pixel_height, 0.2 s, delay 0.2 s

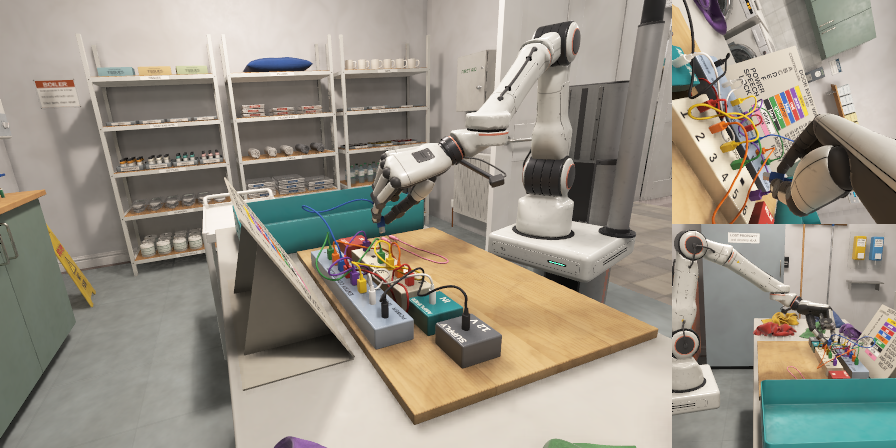R 94 230 809, -47 81 36, -83 -26 -49, 1, tips 23 51 175, 23 82 177, 10 64 90, -15 61 80, -31 59 72. Base. Camera 388, -2 29 96, 100 6 0

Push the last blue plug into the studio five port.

R376221148537517504499t501515496i502486495m500500500r500500500l501500500 B500500500
